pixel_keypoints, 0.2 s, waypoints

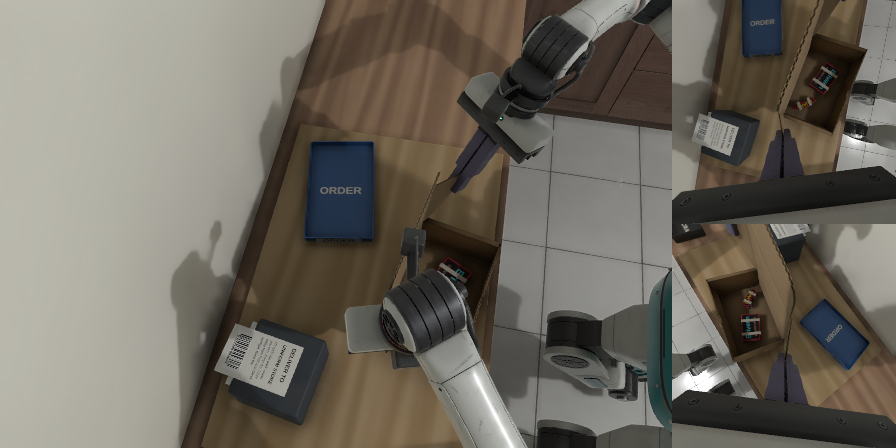R 191 -66 892, -30 58 75, -59 -74 34, 2. L 70 157 767, -4 30 95, 99 -8 7, 2. Base. Camera 917, -5 -46 -89

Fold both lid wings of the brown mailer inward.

R667370494627450498621438496 L576656501563669502551673500 B500500500
